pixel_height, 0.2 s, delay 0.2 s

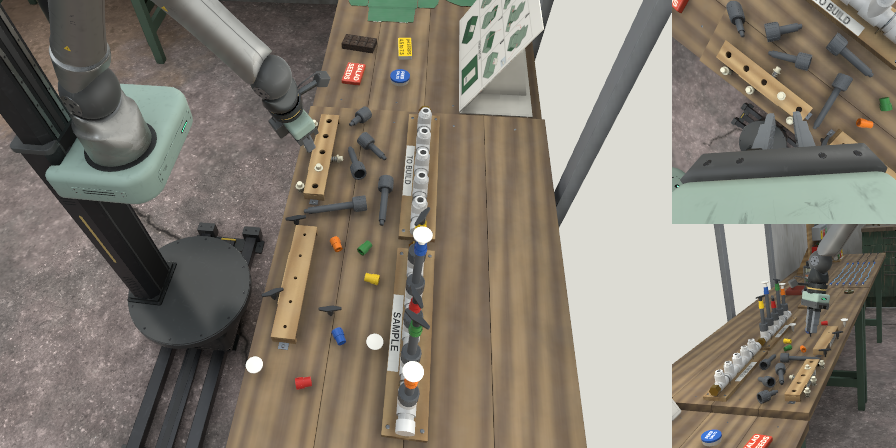R -109 806 800, 18 96 23, 56 9 -82, 25. Camera 959, -4 81 58, 100 5 0

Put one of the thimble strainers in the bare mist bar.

R315151083503472484500
